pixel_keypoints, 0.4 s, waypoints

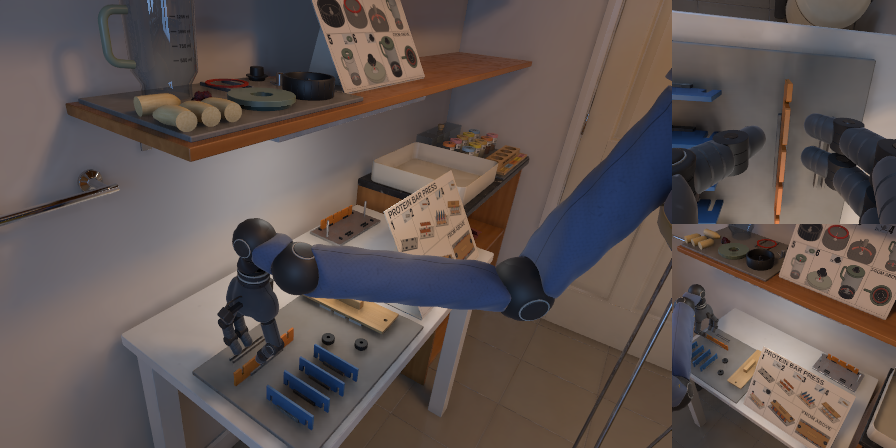R -173 254 899, -12 86 50, -81 -37 45, 31, tips 0 -27 176, 15 26 178, -15 26 178. Base. Camera 732, 6 -89 -46

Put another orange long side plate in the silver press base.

R417619505424695505408679502i500499500m500499500 B500500500
